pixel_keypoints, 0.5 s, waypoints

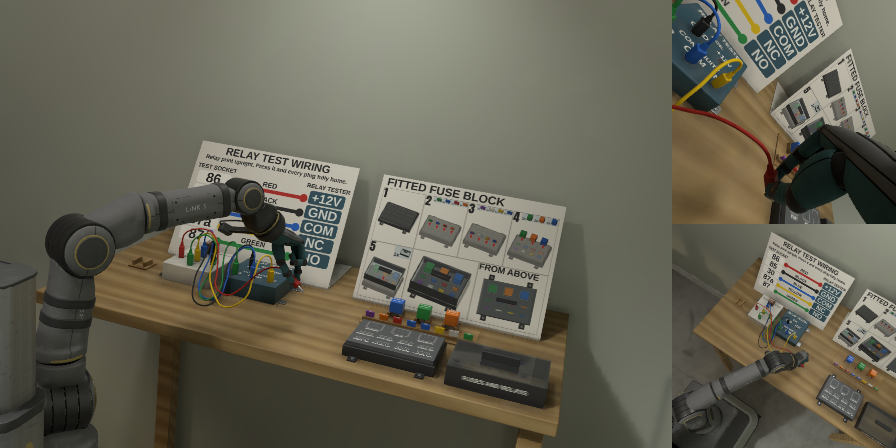R -83 105 1538, 17 97 18, 63 -24 74, 0, tips 12 30 104, 13 48 106, 5 37 55. Base. Camera 640, 11 -95 -27

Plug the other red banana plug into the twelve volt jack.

R457461528445536553453533551t504526488i506473486m500500498 B500500500
